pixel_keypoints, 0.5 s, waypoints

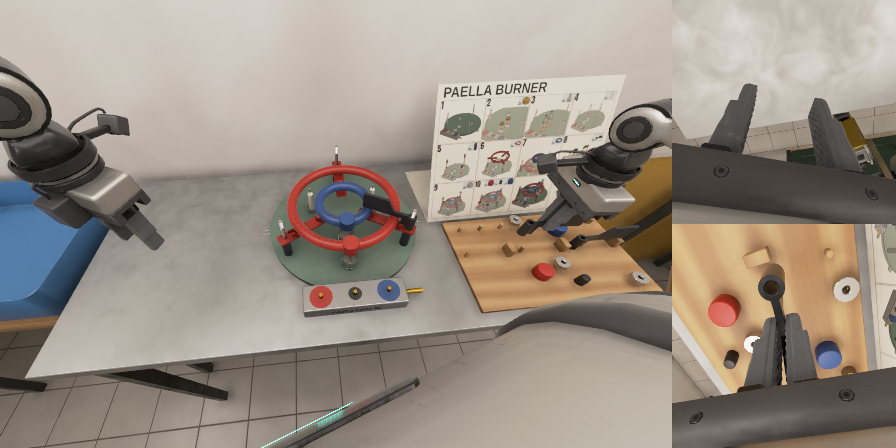R 426 -4 505, 0 62 78, -3 -78 62, 6. L -297 18 381, 0 62 79, 94 26 -20, 45. Base. Head -22 52. Camera 1340, 0 -62 -78

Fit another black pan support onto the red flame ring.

R649358541621441538623433527 L239424502 B500500500
